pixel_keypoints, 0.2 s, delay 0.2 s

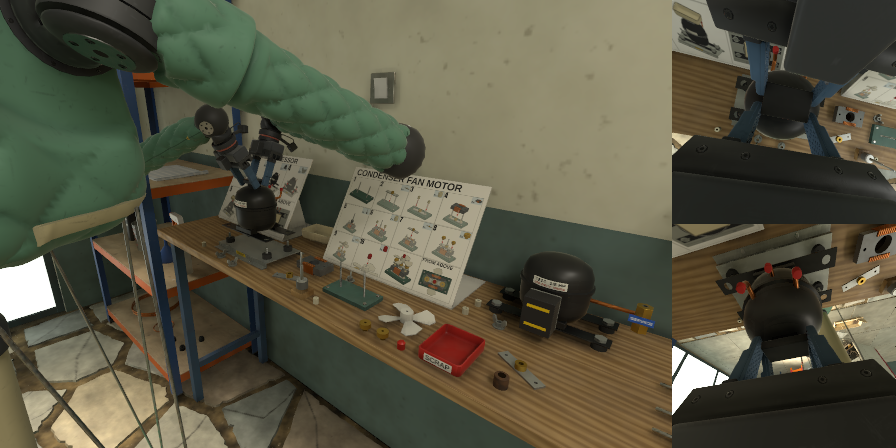R -238 -133 1154, -26 97 3, 73 21 -65, 60. L -263 -124 1129, 33 72 61, 73 21 -65, 60. Base. Camera 459, 0 -95 -31

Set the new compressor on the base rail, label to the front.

R433385506416438502429444508 L392396504419447507406442501 B500500500
